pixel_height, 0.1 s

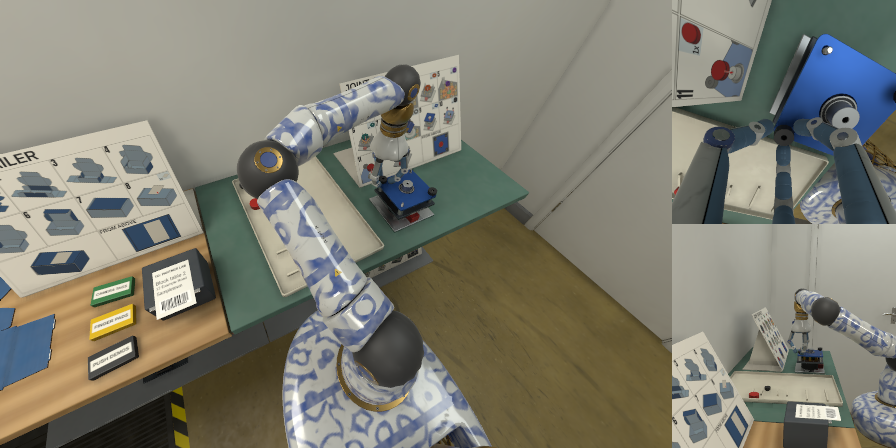R 131 512 545, 0 100 0, 35 0 -93, 27, tips 0 -22 147, 18 11 147, -19 10 147. Base. Camera 613, 0 80 60, 100 0 0

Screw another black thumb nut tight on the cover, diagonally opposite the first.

R382178101500443500501t500500500i501500500m499501500 B500500500
